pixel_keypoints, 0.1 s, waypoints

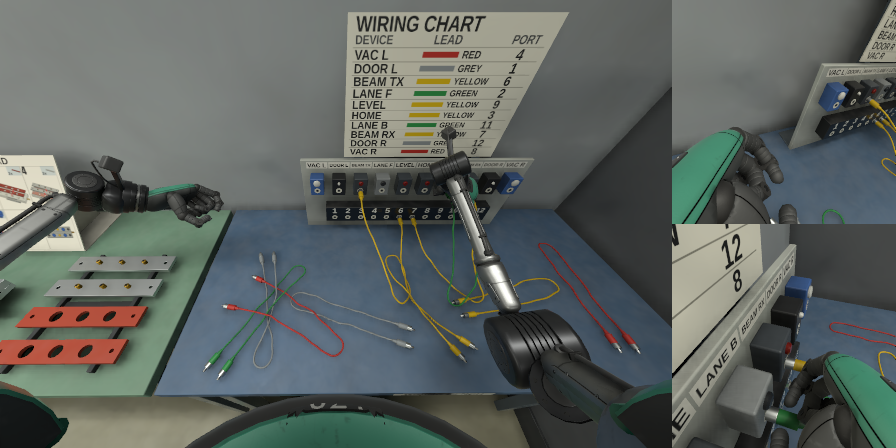R 327 -85 665, -7 20 98, 100 6 6, 11, tips 18 28 107, 18 66 108, 6 44 73, -10 39 64, -22 39 59. L -291 -18 545, 73 60 31, -24 66 -71, 11, tips 17 -28 106, 17 -66 108, 6 -43 74, -10 -40 66, -22 -39 60. Base. Head 0 45. Camera 596, 0 -70 -72

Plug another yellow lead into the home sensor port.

R644425441608450451622452452t500500500i500500500m500500500r500500500l501501500 L333439499376496495385481504t500501500i500500500m500500500r500500500l500500500 B500500500 E500499
